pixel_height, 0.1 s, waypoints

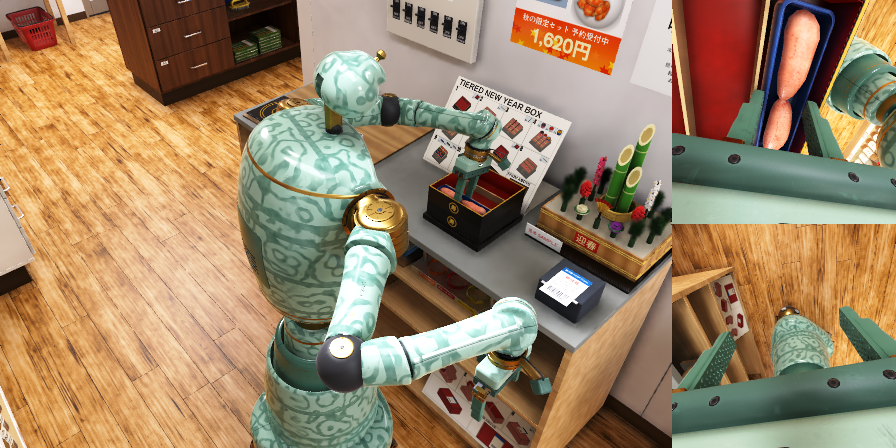R 270 954 612, 1 100 1, -72 1 -69, 110. L 328 988 1279, -19 97 -16, -74 -24 -63, 42. Base. Camera 1112, -2 65 76, 100 4 0

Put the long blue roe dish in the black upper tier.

R495392159 L465190139499500500500 B500500500
